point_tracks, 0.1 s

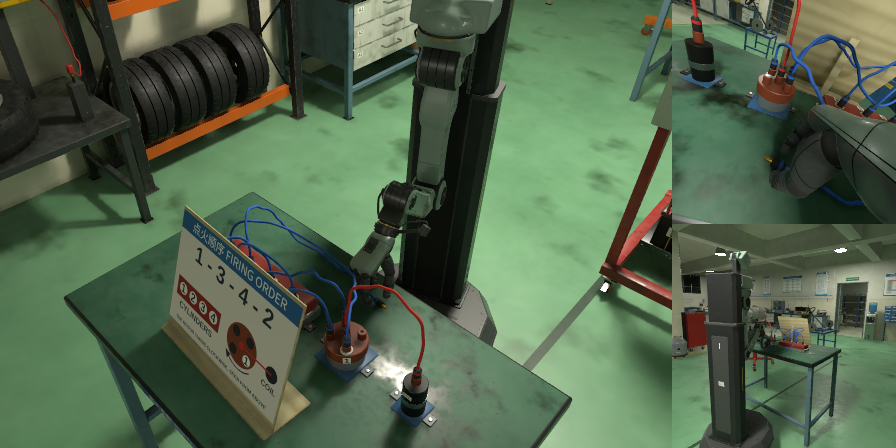R 108 187 1478, 16 88 45, -81 38 -45, 17, tips 20 31 149, 20 82 150, 7 52 89, -14 48 80. Base. Camera 1920, -1 -77 -64
0: (370.8, 256.2, 1.424)
1: (382.8, 292.7, 1.487)
2: (371.5, 299.2, 1.470)
3: (0.020, 0.031, 0.149)
4: (0.020, 0.082, 0.150)
5: (0.007, 0.052, 0.089)
6: (-0.014, 0.048, 0.080)
base: (0.000, 0.000, 0.000)

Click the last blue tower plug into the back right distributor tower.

0: (370.4, 258.4, 1.428)
1: (381.7, 295.2, 1.490)
2: (371.5, 300.9, 1.475)
3: (0.020, 0.032, 0.149)
4: (0.020, 0.080, 0.150)
5: (0.007, 0.053, 0.089)
6: (-0.013, 0.048, 0.080)
